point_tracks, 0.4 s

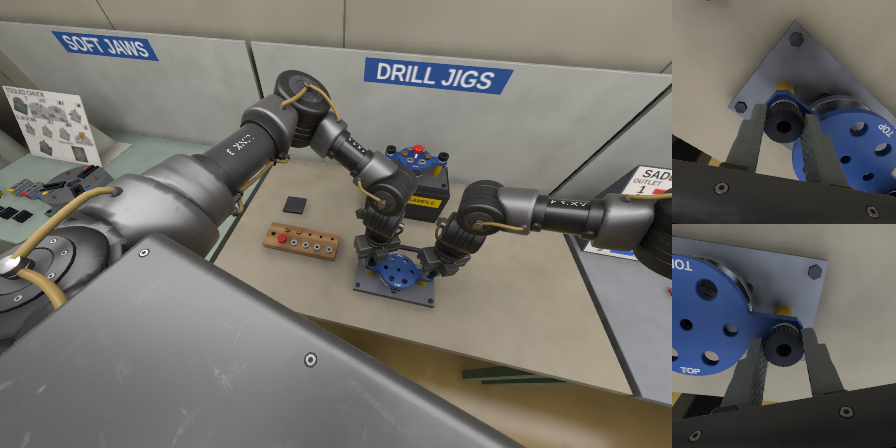R 273 141 647, 1 59 81, 99 -12 8, 31. L 107 109 670, 0 59 81, 97 -20 14, 31. Base. Head 28 54. Camera 711, 0 -59 -81
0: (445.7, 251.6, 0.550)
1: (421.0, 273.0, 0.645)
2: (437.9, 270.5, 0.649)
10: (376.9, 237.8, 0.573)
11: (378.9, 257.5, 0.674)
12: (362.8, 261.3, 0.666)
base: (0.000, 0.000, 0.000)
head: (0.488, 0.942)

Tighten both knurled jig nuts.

0: (446.1, 251.3, 0.551)
1: (426.6, 269.5, 0.652)
2: (433.0, 273.9, 0.644)
10: (376.4, 238.1, 0.573)
11: (373.3, 261.3, 0.666)
12: (367.8, 257.5, 0.674)
